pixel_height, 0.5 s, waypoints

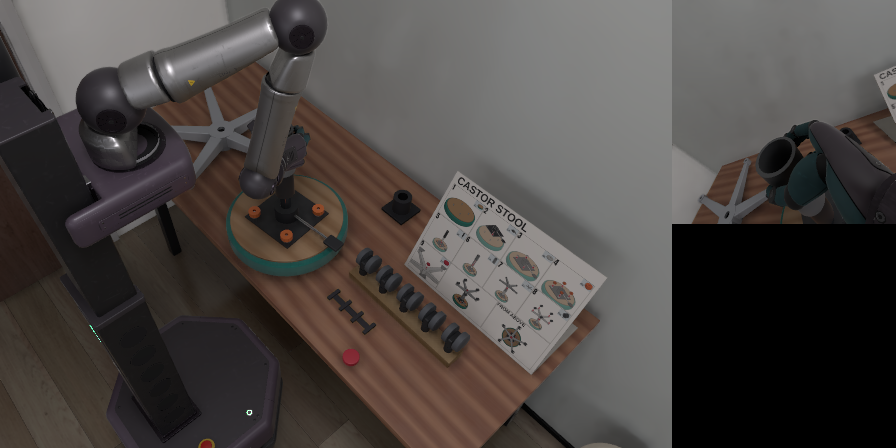R -127 951 1055, -36 43 83, 92 0 40, 56, tips 15 10 124, 23 81 125, 6 82 125, -10 43 55, -22 42 51. Base. Camera 1307, 1 77 64, 100 -1 0

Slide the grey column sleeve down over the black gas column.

R282165254500500500485t501517498i499491499m500490498r500500500l500500500
